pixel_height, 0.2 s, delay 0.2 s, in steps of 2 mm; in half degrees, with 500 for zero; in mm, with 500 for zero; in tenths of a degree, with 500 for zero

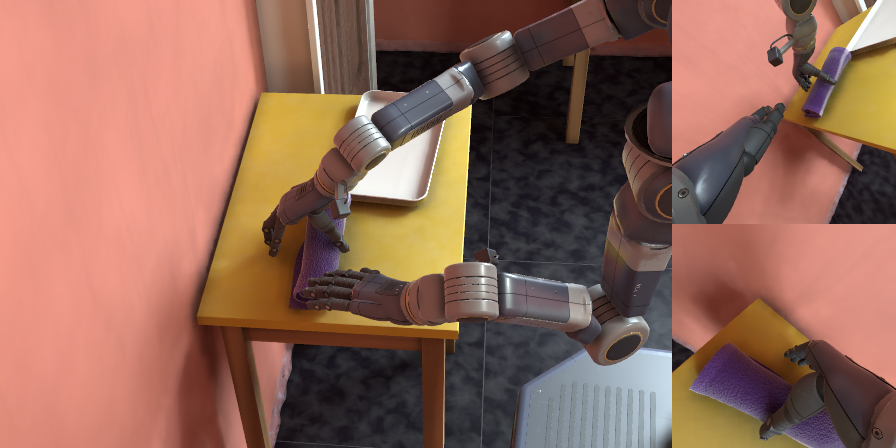R -128 1234 1209, 7 100 0, -99 7 11, 96, tips 15 -13 123, 21 106 124, 4 107 125, -13 107 122, -27 101 104. L -25 1156 962, -26 96 5, 75 23 -62, 30, tips 56 -104 74, 27 -144 97, 4 -154 102, -18 -145 97, -40 -122 86. Base. Camera 2008, -5 70 71, 100 7 0

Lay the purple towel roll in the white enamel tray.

R305249385499500496499t501502501i500500500m500500500r500499500l499503498 L370329426500500500499t500500500i500500500m500500500r500500500l500500500 B500500500
